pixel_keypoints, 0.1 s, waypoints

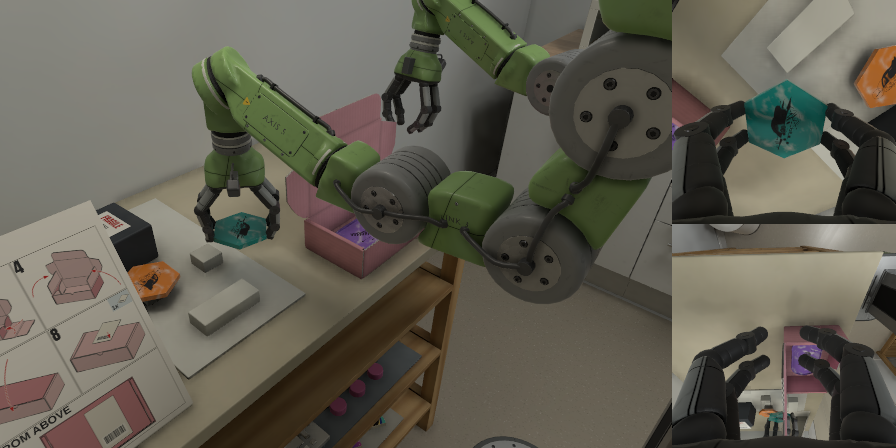R 150 -215 1096, -18 90 40, 75 39 -54, 34, tips 18 -25 146, 18 25 146, -18 25 147, -18 -25 146. L -160 5 872, -2 82 57, -99 5 -11, 81, tips 18 50 147, 18 -47 147, -18 -47 147, -18 50 146. Base. Camera 603, 1 -82 -57

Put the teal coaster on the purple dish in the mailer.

R582263499558342502580355498t500501500i500500500m500500500r500500500 L406410491387510486438500498t500485499i500524497m500525497r500471496 B500500500
